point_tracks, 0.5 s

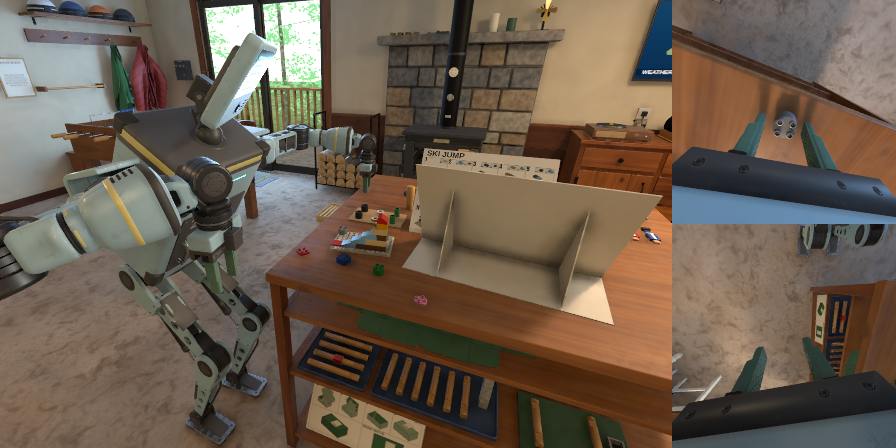R -225 109 681, 1 90 43, 24 -42 87, 50. L 140 -167 1561, 0 90 43, 28 -41 87, 50. Base. Camera 540, 0 -90 -43
0: (214.1, 223.7, 0.629)
1: (214.2, 287.5, 0.650)
2: (232.6, 267.7, 0.712)
10: (366.4, 161.4, 1.509)
11: (366.8, 184.5, 1.591)
12: (363.8, 189.3, 1.531)
base: (0.000, 0.000, 0.000)

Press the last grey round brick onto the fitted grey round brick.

0: (214.1, 223.7, 0.629)
1: (214.1, 287.5, 0.650)
2: (232.5, 267.8, 0.712)
10: (366.3, 161.5, 1.510)
11: (366.0, 185.8, 1.575)
12: (364.6, 188.1, 1.547)
